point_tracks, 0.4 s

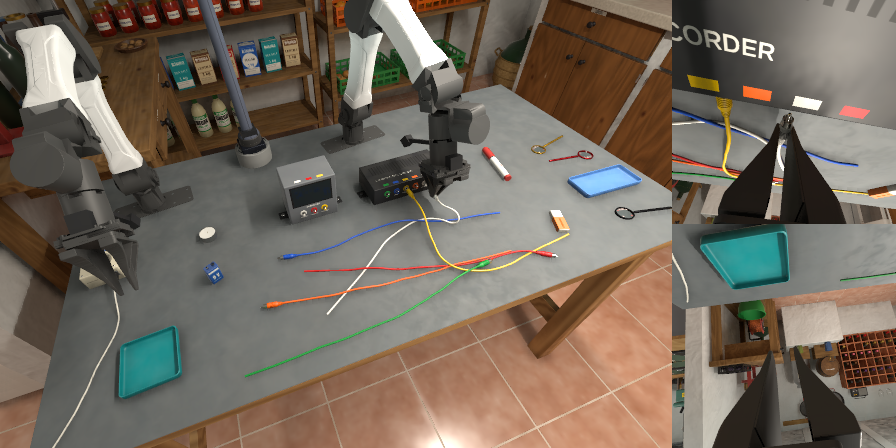R -336 100 542, 36 93 -1, 90 -34 28, 19. L 237 -77 818, 17 87 47, 94 -28 18, 9. Camera 599, -6 -68 -73
0: (100.0, 215.3, 0.543)
1: (112.8, 289.9, 0.536)
2: (139.1, 280.4, 0.547)
10: (431.1, 142.7, 0.762)
11: (438.2, 189.6, 0.821)
12: (427.4, 192.7, 0.816)

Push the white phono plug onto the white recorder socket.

0: (100.0, 215.3, 0.543)
1: (112.8, 289.9, 0.537)
2: (139.1, 280.4, 0.548)
10: (429.9, 139.4, 0.769)
11: (435.5, 186.6, 0.826)
12: (428.2, 188.8, 0.823)
